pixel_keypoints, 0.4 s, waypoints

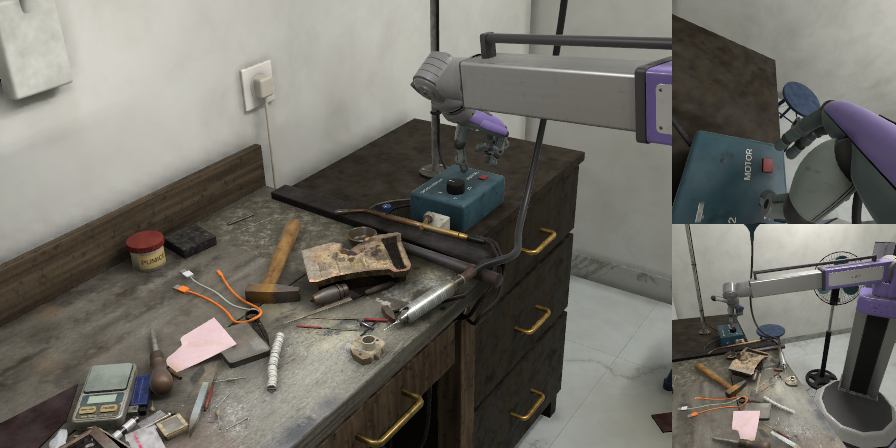R 272 -119 1501, 2 84 54, 90 -25 35, 44, tips 15 18 122, 24 76 123, 6 76 123, -8 29 73, -18 31 65. Camera 669, -7 -88 -46

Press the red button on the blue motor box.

R650328509630418508660406509t500500500i500499500m500500500r499501505l500501505
